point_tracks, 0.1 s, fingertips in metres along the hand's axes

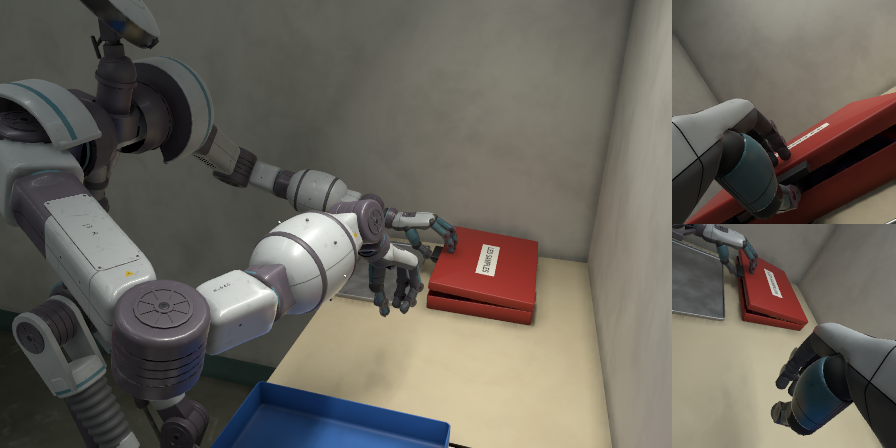R 119 170 1219, 1 93 38, 81 -23 54, 20, tips 21 38 153, 30 78 155, 6 78 155. L 312 81 1699, 62 78 10, -72 51 48, 38, tips 22 -28 153, 30 -86 154, 6 -87 155. Base. Camera 802, 0 -92 -38
0: (393.1, 251.8, 1.173)
1: (384.2, 306.2, 1.208)
2: (398.4, 300.5, 1.230)
3 thumb: (0.021, 0.038, 0.153)
4 index: (0.030, 0.078, 0.155)
5 middle: (0.006, 0.078, 0.155)
10: (416.2, 218.8, 1.688)
11: (433.0, 255.4, 1.713)
12: (448.8, 245.8, 1.686)
13 thumb: (0.022, -0.028, 0.153)
14 index: (0.030, -0.086, 0.154)
15 middle: (0.006, -0.087, 0.155)
base: (0.000, 0.000, 0.000)

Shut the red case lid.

0: (393.1, 252.0, 1.174)
1: (384.2, 306.4, 1.208)
2: (398.4, 300.7, 1.230)
10: (415.9, 220.0, 1.689)
11: (433.2, 256.1, 1.714)
12: (447.7, 247.5, 1.689)
13 thumb: (0.022, -0.033, 0.152)
14 index: (0.030, -0.084, 0.154)
15 middle: (0.006, -0.085, 0.154)
